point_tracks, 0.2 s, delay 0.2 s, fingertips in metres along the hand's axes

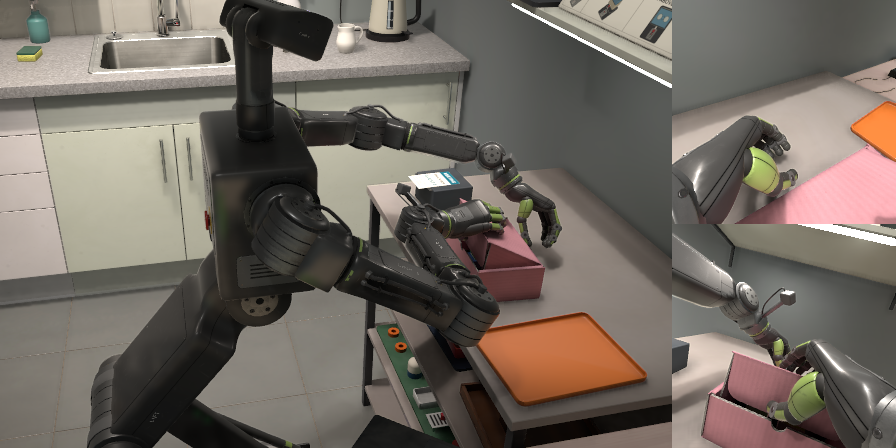R 311 9 1592, 40 38 84, 83 -55 -14, 53, tips 16 13 125, 21 79 125, 4 83 126, -13 85 121, -28 82 109. L 458 39 1641, 0 100 -9, -100 0 -2, 29, tips 15 -24 124, 21 -69 125, 4 -68 126, -12 -69 121, -27 -70 109. Base. Camera 897, 2 -87 -49
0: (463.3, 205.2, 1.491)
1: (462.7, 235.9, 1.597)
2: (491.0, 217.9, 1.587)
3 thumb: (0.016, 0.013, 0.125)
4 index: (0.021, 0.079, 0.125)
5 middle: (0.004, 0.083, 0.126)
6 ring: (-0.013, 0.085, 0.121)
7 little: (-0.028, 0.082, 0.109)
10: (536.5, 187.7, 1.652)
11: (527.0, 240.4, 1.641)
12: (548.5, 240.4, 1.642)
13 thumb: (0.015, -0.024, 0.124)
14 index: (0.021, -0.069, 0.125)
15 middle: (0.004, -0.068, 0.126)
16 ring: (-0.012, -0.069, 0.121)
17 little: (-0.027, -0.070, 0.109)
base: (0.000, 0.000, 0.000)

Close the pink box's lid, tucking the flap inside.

0: (465.2, 204.2, 1.489)
1: (461.9, 235.7, 1.595)
2: (491.3, 218.5, 1.586)
3 thumb: (0.016, 0.012, 0.125)
4 index: (0.021, 0.080, 0.125)
5 middle: (0.004, 0.084, 0.126)
6 ring: (-0.013, 0.086, 0.121)
7 little: (-0.028, 0.083, 0.109)
10: (537.7, 181.9, 1.647)
11: (528.2, 234.7, 1.636)
12: (549.7, 234.7, 1.637)
13 thumb: (0.014, -0.025, 0.124)
14 index: (0.021, -0.068, 0.125)
16 ring: (-0.012, -0.068, 0.122)
17 little: (-0.027, -0.070, 0.110)
